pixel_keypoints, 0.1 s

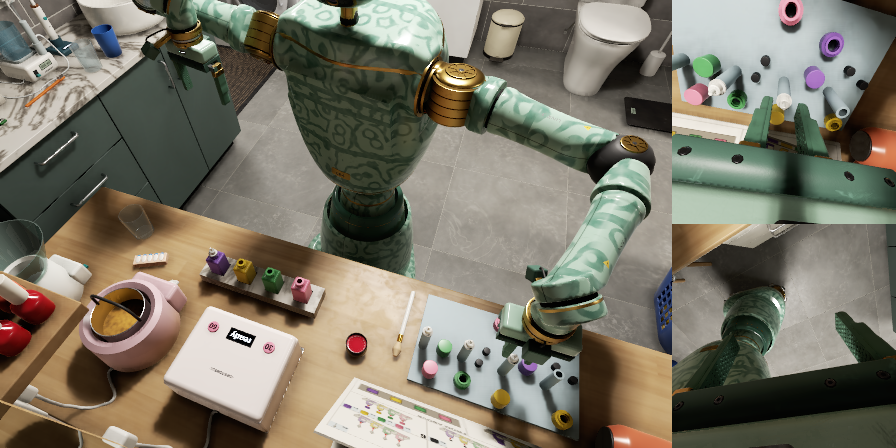R -304 -310 918, 4 61 79, -84 -41 36, 110. L 320 227 691, 5 62 79, 93 25 -25, 26. Base. Camera 805, -4 -61 -79

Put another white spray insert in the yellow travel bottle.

R353226500 L703654514692702512664689512 B500500500
